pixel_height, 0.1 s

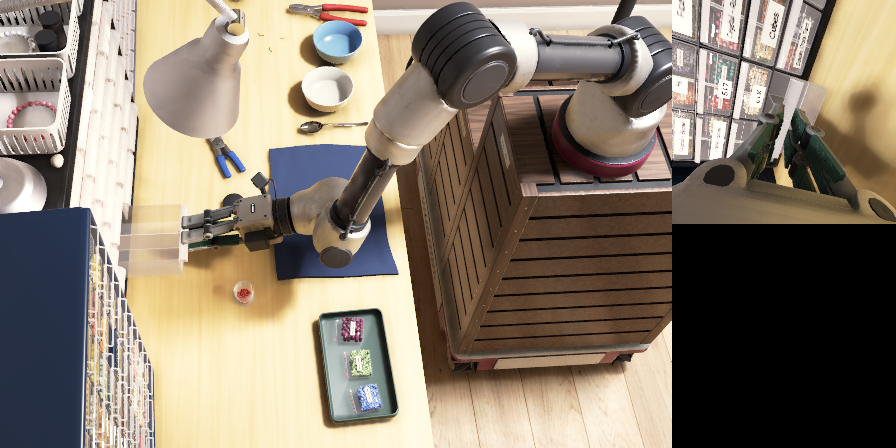R -193 1179 721, -96 26 -7, 26 97 2, 12. Camera 1250, 4 84 53, 100 -4 0

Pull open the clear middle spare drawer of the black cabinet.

R202231072501500499488
